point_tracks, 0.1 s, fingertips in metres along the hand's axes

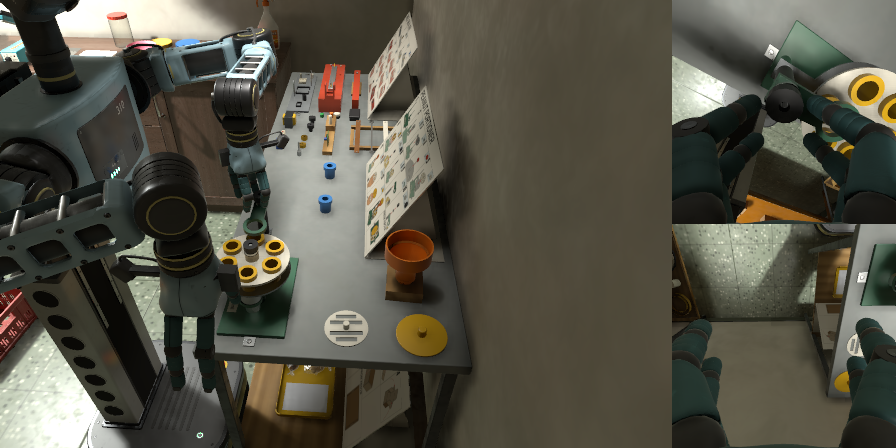R -164 142 585, 0 77 64, 6 -64 77, 112, tips 19 -66 131, 19 66 131, -19 66 131, -19 -66 131. L -177 -56 948, -1 76 65, 46 58 -68, 36, tips 18 26 131, 19 -26 131, -19 -26 131, -19 25 131. Base. Camera 1631, 0 -77 -64
0: (188.9, 267.5, 0.508)
1: (192.2, 379.5, 0.535)
2: (221.0, 294.5, 0.636)
3 thumb: (0.019, -0.066, 0.131)
4 index: (0.019, 0.066, 0.131)
5 middle: (-0.019, 0.066, 0.131)
6 ring: (-0.019, -0.066, 0.131)
10: (243.0, 145.7, 0.870)
11: (254.5, 203.3, 0.929)
12: (245.7, 188.9, 0.966)
13 thumb: (0.018, 0.026, 0.131)
14 index: (0.019, -0.026, 0.131)
15 middle: (-0.019, -0.026, 0.131)
16 ring: (-0.019, 0.025, 0.131)
base: (0.000, 0.000, 0.000)

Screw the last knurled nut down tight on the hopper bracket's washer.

0: (189.0, 267.6, 0.508)
1: (192.2, 379.6, 0.535)
2: (221.0, 294.5, 0.636)
10: (247.4, 148.2, 0.864)
11: (265.3, 202.3, 0.932)
12: (242.5, 195.2, 0.950)
15 middle: (-0.019, -0.025, 0.131)
16 ring: (-0.019, 0.026, 0.131)
